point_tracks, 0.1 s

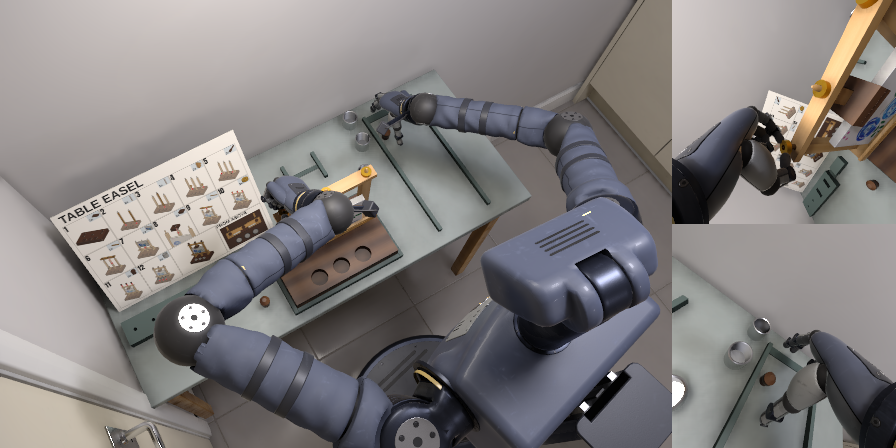R 135 -260 1561, -1 39 92, -50 -80 33, 96, tips 15 -12 123, 24 105 124, 6 106 125, -10 40 66, -21 39 59. L -112 -20 1191, -46 47 76, 28 88 -38, 7, tips 17 -31 106, 18 -62 107, 6 -44 67, -10 -41 60, -22 -41 54. Base. Camera 1405, 1 -39 -92
0: (391.2, 96.4, 1.451)
1: (398.7, 139.9, 1.542)
2: (375.0, 106.7, 1.580)
3: (0.015, -0.012, 0.123)
4: (0.024, 0.105, 0.124)
5: (0.006, 0.106, 0.125)
6: (-0.010, 0.040, 0.066)
7: (-0.021, 0.039, 0.059)
10: (303.8, 181.4, 1.100)
11: (280.3, 218.9, 1.186)
12: (276.9, 206.9, 1.196)
13: (0.017, -0.031, 0.106)
14: (0.018, -0.062, 0.107)
15: (0.006, -0.044, 0.067)
16: (-0.010, -0.041, 0.060)
17: (-0.022, -0.041, 0.054)
base: (0.000, 0.000, 0.000)

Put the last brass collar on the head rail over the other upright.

4: (0.024, 0.106, 0.124)
7: (-0.022, 0.039, 0.059)
10: (304.6, 183.7, 1.108)
11: (281.0, 220.1, 1.195)
12: (278.0, 209.3, 1.204)
13: (0.018, -0.033, 0.105)
14: (0.019, -0.058, 0.105)
16: (-0.010, -0.042, 0.059)
17: (-0.021, -0.041, 0.054)
